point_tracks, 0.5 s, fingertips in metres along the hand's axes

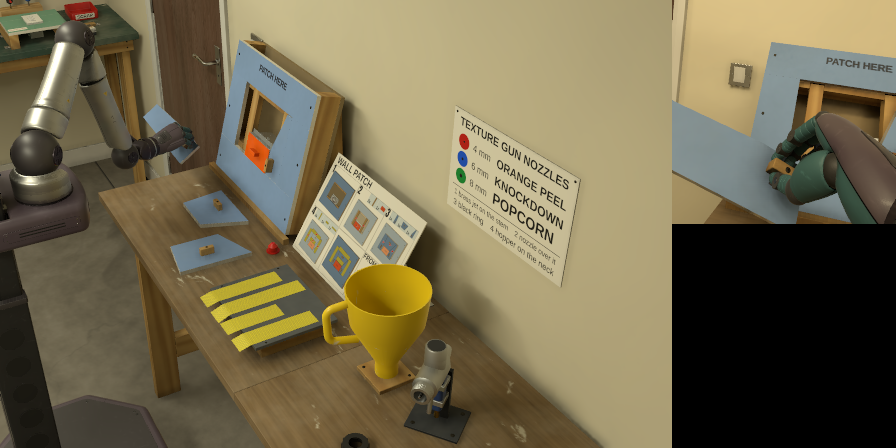R -469 -257 2574, 25 11 96, 72 -69 -11, 9, tips 15 32 125, 23 55 126, 4 56 125, -13 55 122, -28 52 110. Base. Camera 1334, 1 -85 -53
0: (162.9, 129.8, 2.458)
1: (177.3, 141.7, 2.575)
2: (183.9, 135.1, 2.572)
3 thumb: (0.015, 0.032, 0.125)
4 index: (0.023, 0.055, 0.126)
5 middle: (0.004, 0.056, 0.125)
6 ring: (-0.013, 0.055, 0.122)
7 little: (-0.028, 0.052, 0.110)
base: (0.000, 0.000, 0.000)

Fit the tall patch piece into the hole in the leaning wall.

0: (163.0, 131.3, 2.456)
1: (191.3, 138.4, 2.557)
2: (195.8, 136.1, 2.545)
3 thumb: (0.017, 0.055, 0.117)
4 index: (0.020, 0.041, 0.120)
5 middle: (0.004, 0.053, 0.124)
6 ring: (-0.012, 0.050, 0.120)
